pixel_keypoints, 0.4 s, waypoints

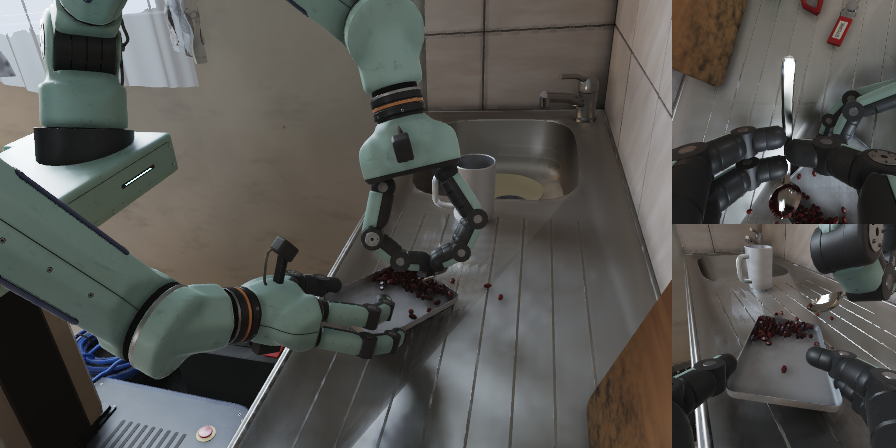R 30 103 711, 72 4 69, 65 31 -69, 86, tips 0 -60 176, 15 31 176, -15 65 178. L 115 50 639, 23 97 7, -96 22 15, 0, tips 0 13 159, 15 -7 160, -15 -7 160. Camera 469, -11 -88 -47

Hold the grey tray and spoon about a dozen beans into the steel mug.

R453632494500590488547644510t500524498i500500500m500463498 L564445532583592524603584522t500496497i500503499m500503498
